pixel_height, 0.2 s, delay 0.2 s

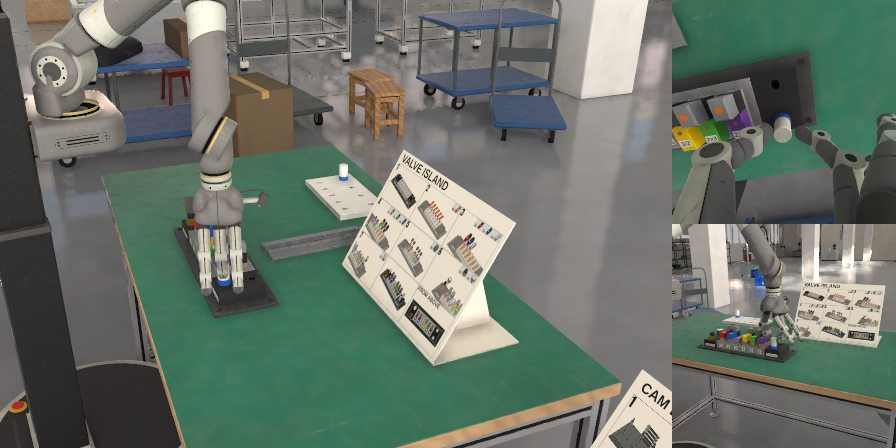R -235 719 1342, 0 100 0, 14 0 -99, 29, tips 0 -28 176, 30 120 161, 0 25 177, -30 122 160. Base. Camera 809, 0 42 91, 100 0 0

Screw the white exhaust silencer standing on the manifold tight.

R223262091501400500501t500501500i500505496m500501501r500501498 B500500500
